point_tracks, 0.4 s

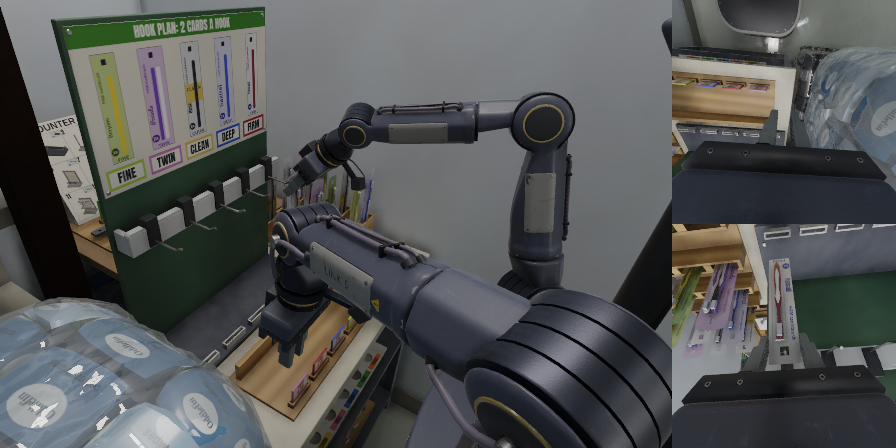R -91 -86 937, -60 45 66, -50 44 -75, 42. L -67 192 620, -16 81 57, -50 43 -75, 17. Base. Camera 721, 8 -84 -54
0: (326.0, 155.1, 0.858)
1: (302.5, 179.9, 0.960)
2: (286.7, 190.0, 0.913)
10: (299.0, 294.3, 0.552)
11: (283.1, 359.9, 0.606)
12: (297.4, 343.5, 0.634)
base: (0.000, 0.000, 0.000)

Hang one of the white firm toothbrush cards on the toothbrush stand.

0: (315.9, 156.8, 0.874)
1: (292.4, 181.4, 0.973)
2: (278.3, 190.0, 0.932)
10: (298.7, 294.3, 0.552)
11: (282.9, 359.9, 0.606)
12: (297.2, 343.5, 0.634)
